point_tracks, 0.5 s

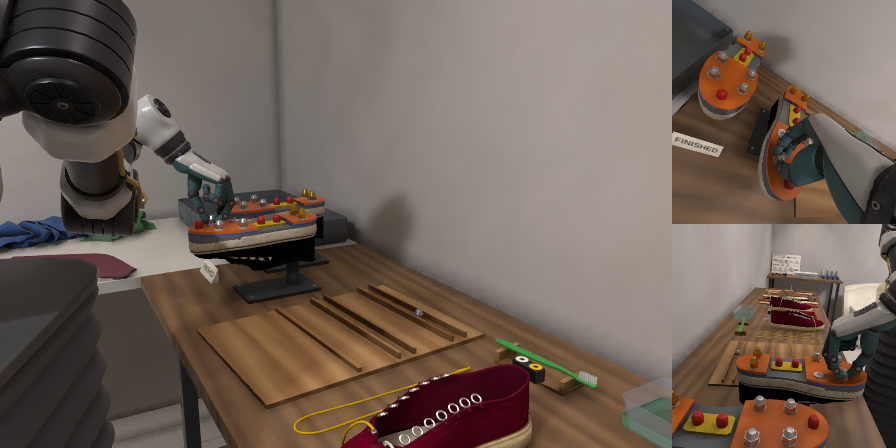R -251 -15 1122, 0 97 24, 97 -6 25, 7, tips 11 35 124, 25 55 125, 6 59 126, -10 41 58, -21 40 53. Base. Camera 418, -1 -97 -24
0: (207.0, 155.7, 1.093)
1: (203.6, 215.8, 1.118)
2: (217.2, 215.0, 1.125)
3: (0.011, 0.035, 0.124)
4: (0.025, 0.055, 0.125)
5: (0.006, 0.059, 0.126)
6: (-0.010, 0.041, 0.058)
7: (-0.021, 0.040, 0.053)
base: (0.000, 0.000, 0.000)

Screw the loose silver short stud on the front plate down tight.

0: (207.3, 156.0, 1.092)
1: (206.5, 215.4, 1.123)
2: (215.7, 215.9, 1.118)
3: (0.022, 0.057, 0.116)
4: (0.021, 0.045, 0.121)
5: (0.006, 0.044, 0.119)
6: (-0.010, 0.043, 0.056)
7: (-0.021, 0.041, 0.051)
base: (0.000, 0.000, -0.001)
